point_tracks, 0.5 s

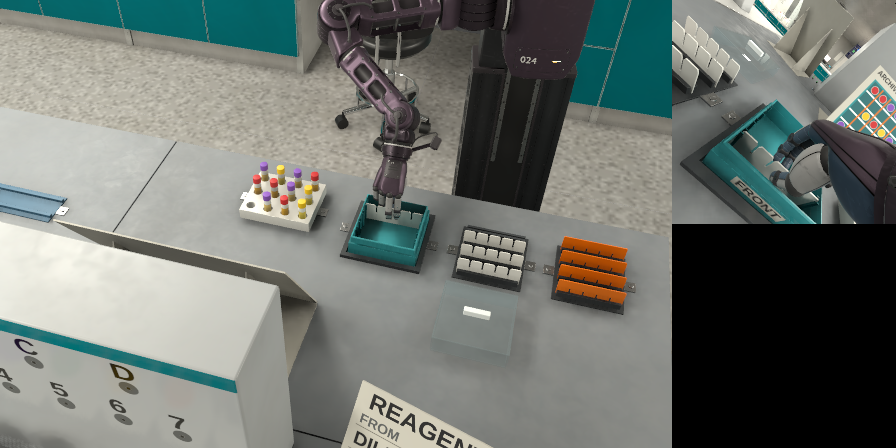R 125 -28 1581, -2 74 67, -24 64 -72, 9, tips 13 29 104, 20 50 105, 5 50 105, -8 35 48, -18 35 44. Base. Camera 1158, -1 -70 -72
0: (397.2, 165.7, 1.501)
1: (394.2, 205.9, 1.591)
2: (391.7, 214.3, 1.571)
3: (0.013, 0.029, 0.104)
4: (0.020, 0.050, 0.105)
5: (0.005, 0.050, 0.105)
6: (-0.008, 0.035, 0.048)
7: (-0.018, 0.035, 0.044)
base: (0.000, 0.000, 0.000)

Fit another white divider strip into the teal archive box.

0: (398.8, 161.3, 1.491)
1: (395.9, 201.3, 1.583)
2: (393.0, 211.2, 1.559)
3: (0.013, 0.026, 0.105)
4: (0.020, 0.052, 0.105)
5: (0.005, 0.052, 0.105)
6: (-0.008, 0.034, 0.053)
7: (-0.018, 0.033, 0.049)
